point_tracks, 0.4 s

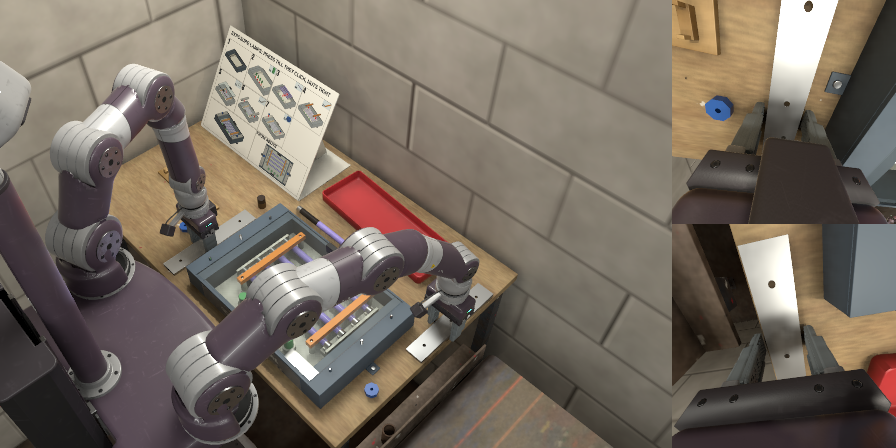R 237 222 1444, 1 66 75, -70 -53 47, 52. L -321 47 1604, 1 66 75, 70 53 -48, 52. Base. Camera 1241, -1 -66 -75
0: (450.3, 292.5, 1.354)
1: (456.3, 334.3, 1.427)
2: (430.9, 314.5, 1.461)
10: (194.4, 208.9, 1.513)
11: (211.8, 250.5, 1.586)
12: (194.1, 234.3, 1.621)
base: (0.000, 0.000, 0.000)

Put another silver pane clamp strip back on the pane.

0: (450.2, 292.4, 1.354)
1: (452.8, 331.6, 1.432)
2: (434.1, 317.0, 1.457)
10: (194.3, 208.8, 1.513)
11: (209.3, 248.2, 1.591)
12: (196.3, 236.3, 1.616)
